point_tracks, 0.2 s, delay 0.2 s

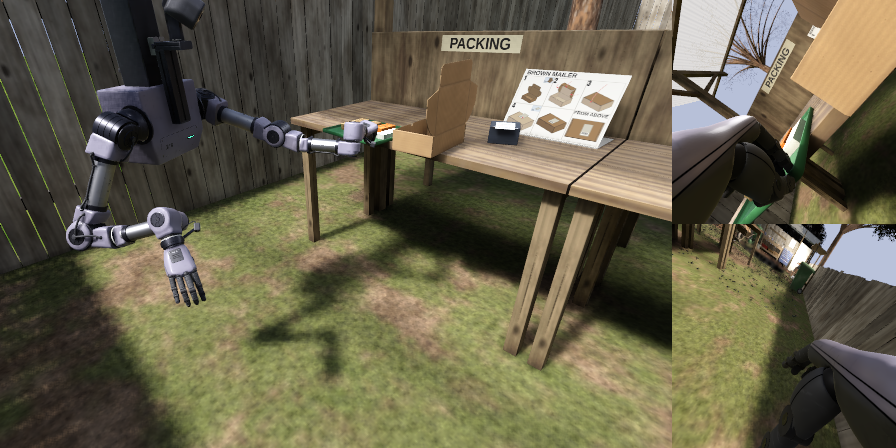R -419 193 1098, 10 88 46, 50 36 -79, 96, tips 15 -12 123, 26 105 124, 5 106 125, -16 106 122, -40 102 103. L 151 -360 1612, 8 37 93, -52 81 -27, 2, tips 14 -37 124, 21 -53 126, 5 -54 124, -12 -43 56, -28 -40 50. Base. Camera 1332, -3 -88 -48
0: (182.5, 253.8, 1.043)
1: (190.4, 278.5, 1.144)
2: (198.3, 297.8, 1.053)
3: (0.015, -0.012, 0.123)
4: (0.026, 0.105, 0.124)
5: (0.005, 0.106, 0.125)
6: (-0.016, 0.106, 0.122)
7: (-0.040, 0.102, 0.103)
10: (369.6, 123.7, 1.501)
11: (368.2, 142.4, 1.610)
12: (370.7, 138.8, 1.615)
13: (0.014, -0.037, 0.124)
14: (0.021, -0.053, 0.126)
15: (0.005, -0.054, 0.124)
16: (-0.012, -0.043, 0.056)
17: (-0.028, -0.040, 0.050)
base: (0.000, 0.000, 0.000)

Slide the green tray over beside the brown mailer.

0: (182.5, 253.8, 1.043)
1: (190.4, 278.5, 1.144)
2: (198.3, 297.8, 1.052)
10: (369.5, 123.7, 1.502)
11: (366.8, 144.6, 1.606)
12: (372.0, 136.8, 1.619)
13: (0.015, -0.025, 0.125)
14: (0.022, -0.065, 0.125)
15: (0.005, -0.067, 0.125)
16: (-0.012, -0.040, 0.062)
17: (-0.027, -0.038, 0.056)
